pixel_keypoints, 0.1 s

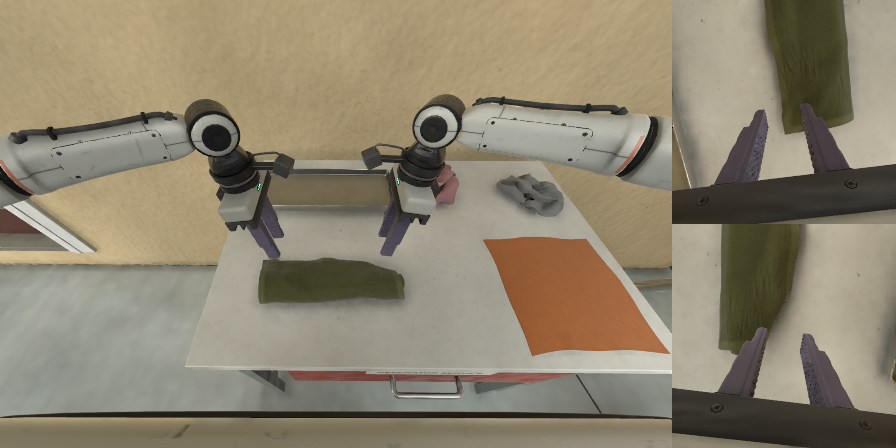R 106 36 544, -15 69 70, 3 -71 71, 40. L -128 39 541, 15 65 74, -1 75 -66, 40. Base. Head 0 52. Camera 1332, 0 -62 -79

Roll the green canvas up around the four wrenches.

R561452540547535518545510516 L421461524439541515443512510 E500501
